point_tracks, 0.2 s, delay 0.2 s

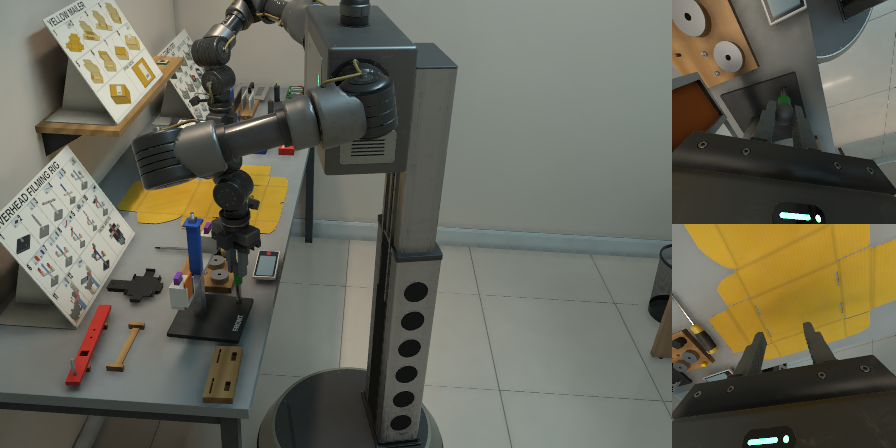R -332 -217 1971, -4 87 50, 20 -48 85, 53. L -229 105 1575, -3 86 51, 80 32 -50, 23. Base. Camera 1002, 4 -86 -50
0: (219.1, 109.3, 1.911)
1: (216.7, 153.3, 1.940)
2: (225.2, 143.6, 2.002)
10: (234.3, 223.7, 1.514)
11: (243.2, 271.4, 1.564)
12: (229.9, 264.9, 1.585)
base: (0.000, 0.000, 0.000)

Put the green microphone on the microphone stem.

0: (219.1, 109.4, 1.912)
1: (216.8, 153.5, 1.940)
2: (225.3, 143.8, 2.002)
10: (234.2, 223.7, 1.514)
11: (245.1, 272.3, 1.561)
12: (227.9, 264.0, 1.589)
